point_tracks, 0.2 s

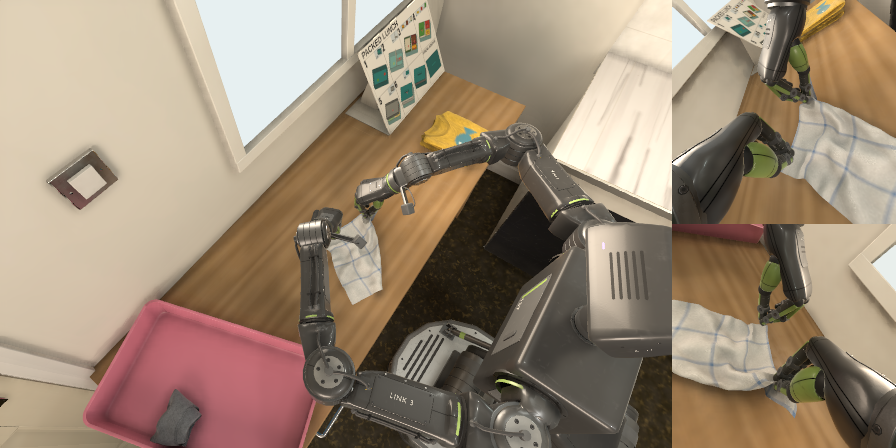R 90 -32 1070, -1 49 87, -100 -6 2, 0, tips 14 40 125, 22 49 125, 6 49 126, -13 47 122, -28 49 109. L -5 32 1032, 3 48 88, -22 86 -46, 0, tips 16 -45 124, 22 -51 126, 7 -46 125, -13 -47 122, -27 -49 109. Base. Camera 980, -1 -49 -87
0: (369.9, 188.5, 0.966)
1: (369.4, 212.3, 1.070)
2: (362.6, 211.9, 1.070)
3: (0.014, 0.040, 0.125)
4: (0.022, 0.049, 0.125)
5: (0.006, 0.049, 0.126)
6: (-0.013, 0.047, 0.122)
7: (-0.028, 0.049, 0.109)
10: (331.4, 212.9, 0.926)
11: (332.5, 237.3, 1.027)
12: (334.1, 231.1, 1.036)
13: (0.016, -0.045, 0.124)
14: (0.022, -0.051, 0.126)
15: (0.007, -0.046, 0.125)
16: (-0.013, -0.047, 0.122)
17: (-0.027, -0.049, 0.109)
base: (0.000, 0.000, 0.000)

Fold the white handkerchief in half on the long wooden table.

0: (370.0, 187.4, 0.960)
1: (369.6, 211.5, 1.064)
2: (362.6, 211.1, 1.065)
3: (0.019, 0.078, 0.105)
4: (0.018, 0.029, 0.115)
5: (0.005, 0.036, 0.119)
10: (331.7, 211.5, 0.920)
11: (332.8, 236.2, 1.021)
12: (334.4, 230.0, 1.030)
13: (0.016, -0.055, 0.121)
14: (0.021, -0.044, 0.123)
15: (0.004, -0.047, 0.124)
16: (-0.013, -0.051, 0.122)
17: (-0.027, -0.053, 0.109)
